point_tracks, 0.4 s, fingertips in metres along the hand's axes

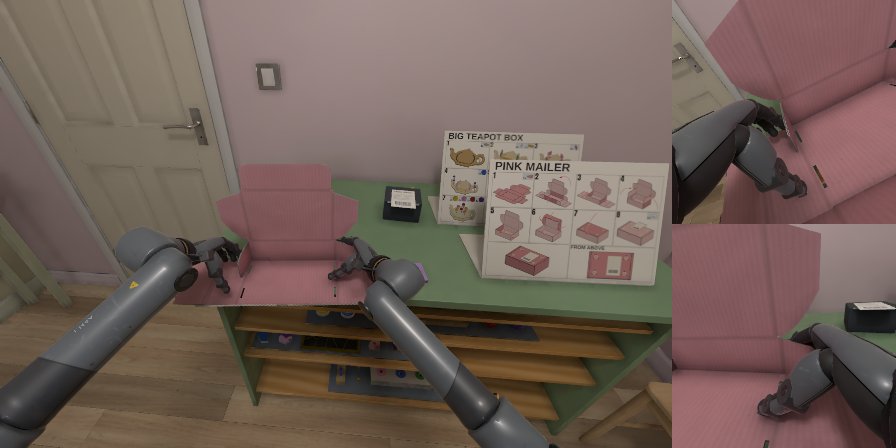R 4 98 732, -68 38 62, 16 -76 63, 75, tips 23 1 125, 28 94 125, 6 93 124, -16 90 121. L -256 115 676, 27 72 64, 0 66 -75, 80, tips 17 1 124, 28 -95 125, 6 -95 125, -17 -95 121. Base. Camera 1322, 0 -82 -57
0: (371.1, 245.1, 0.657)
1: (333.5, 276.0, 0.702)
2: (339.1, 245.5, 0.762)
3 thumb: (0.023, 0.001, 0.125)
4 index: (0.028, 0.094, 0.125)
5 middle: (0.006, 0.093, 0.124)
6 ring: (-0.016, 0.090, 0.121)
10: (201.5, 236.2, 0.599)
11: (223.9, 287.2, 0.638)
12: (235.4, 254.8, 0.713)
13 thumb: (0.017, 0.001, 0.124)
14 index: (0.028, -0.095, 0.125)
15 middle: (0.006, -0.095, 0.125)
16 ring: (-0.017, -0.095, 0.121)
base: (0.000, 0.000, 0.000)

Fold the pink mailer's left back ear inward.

0: (370.4, 248.2, 0.665)
1: (333.8, 277.8, 0.712)
2: (339.3, 248.5, 0.770)
3 thumb: (0.017, 0.003, 0.125)
4 index: (0.028, 0.092, 0.125)
6 ring: (-0.017, 0.090, 0.121)
10: (238.0, 236.9, 0.603)
11: (259.4, 282.2, 0.663)
12: (259.5, 248.5, 0.727)
13 thumb: (0.017, 0.002, 0.123)
14 index: (0.028, -0.094, 0.125)
15 middle: (0.006, -0.095, 0.124)
